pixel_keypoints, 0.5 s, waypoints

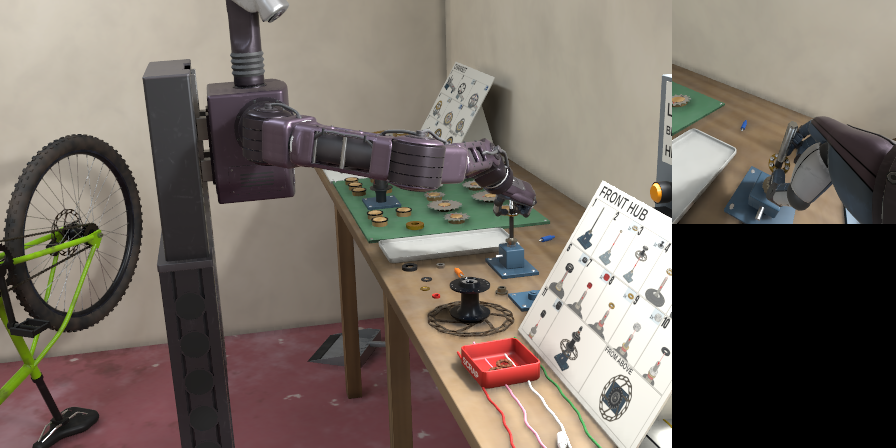R 368 -19 1808, 0 72 69, 98 -12 13, 12, tips 14 22 91, 15 55 92, 5 37 57, -8 35 50, -18 34 45. Base. Camera 673, -6 -95 -30

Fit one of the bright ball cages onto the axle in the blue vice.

R683457509668521509680519508t500501499i501496498m500500500r500500500l500500500 B500500500
